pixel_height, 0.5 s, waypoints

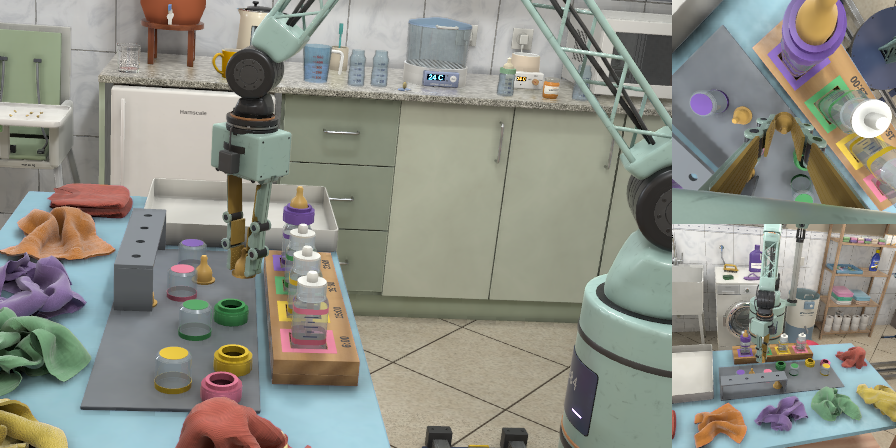R -117 605 1620, -1 100 0, 75 0 -66, 32. Base. Camera 683, 2 31 95, 100 -8 0

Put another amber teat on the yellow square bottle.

R274209193500444499497 B500500500
